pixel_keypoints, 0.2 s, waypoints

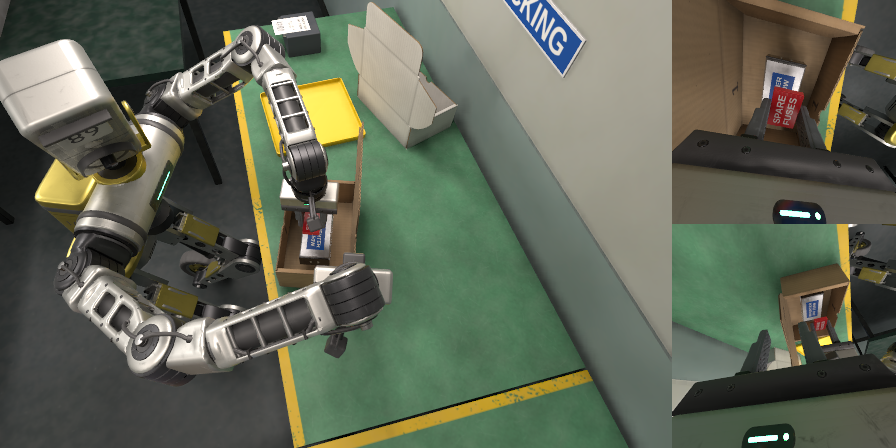R 27 91 689, 3 4 100, -100 -5 3, 40. L -52 -6 883, -1 50 87, -100 -8 3, 36. Base. Camera 881, 1 -50 -86

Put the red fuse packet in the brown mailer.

R516590500 L477478548468519541489521542
